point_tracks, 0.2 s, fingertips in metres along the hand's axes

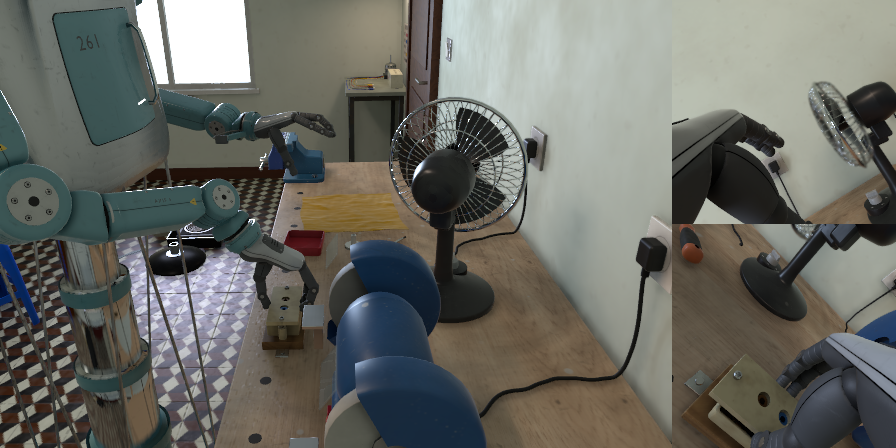R -89 137 969, 3 91 41, 100 -2 -1, 49, tips 15 13 124, 21 77 125, 4 78 126. L -55 -157 1184, 69 73 -4, -68 66 32, 96, tips 15 12 123, 21 -106 124, 4 -106 125. Base. Camera 577, -2 -91 -41
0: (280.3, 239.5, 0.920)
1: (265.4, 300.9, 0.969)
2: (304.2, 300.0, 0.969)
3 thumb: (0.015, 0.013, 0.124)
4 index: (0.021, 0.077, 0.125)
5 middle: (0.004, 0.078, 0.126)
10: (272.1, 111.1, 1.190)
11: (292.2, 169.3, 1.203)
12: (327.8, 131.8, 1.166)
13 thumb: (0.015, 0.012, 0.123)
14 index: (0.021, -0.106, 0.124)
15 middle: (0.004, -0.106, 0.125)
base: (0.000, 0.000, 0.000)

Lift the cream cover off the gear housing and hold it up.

0: (280.2, 239.5, 0.920)
1: (269.3, 300.8, 0.969)
2: (300.0, 300.1, 0.969)
3 thumb: (0.016, 0.032, 0.121)
4 index: (0.020, 0.065, 0.123)
5 middle: (0.004, 0.070, 0.124)
